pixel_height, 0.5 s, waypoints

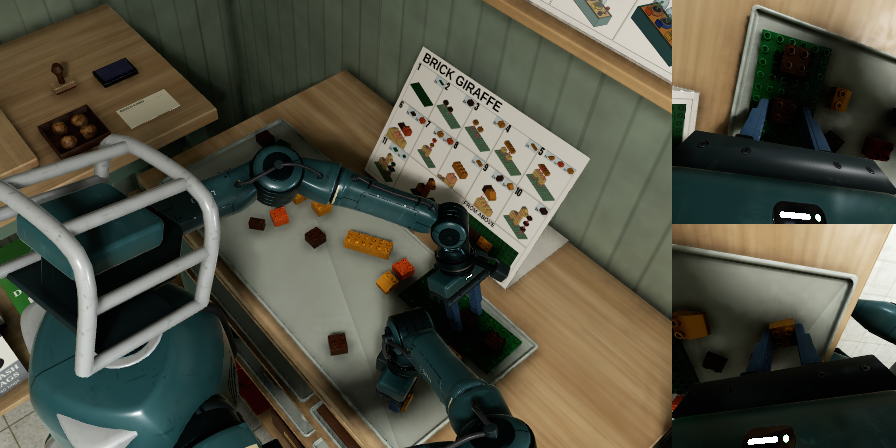R 102 1115 552, -1 100 0, -50 -1 -86, 31. L 231 1105 706, 23 94 -26, -75 0 -67, 43. Base. Camera 1140, -1 77 64, 100 1 0

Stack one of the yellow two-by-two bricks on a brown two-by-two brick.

R406386045500500500469 L459298068 B500500500
